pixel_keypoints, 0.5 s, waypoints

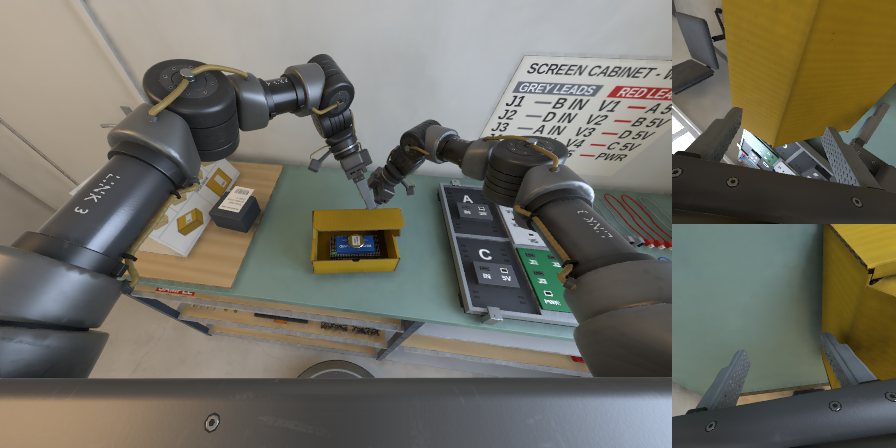R 99 -73 777, -50 54 68, 3 79 -61, 78. L 79 -65 570, 43 84 34, -2 -36 93, 87. Base. Head 0 52. Camera 648, 0 -62 -79

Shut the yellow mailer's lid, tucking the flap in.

R548433502525453502528484502 L509397504526454503532470503 B500500500
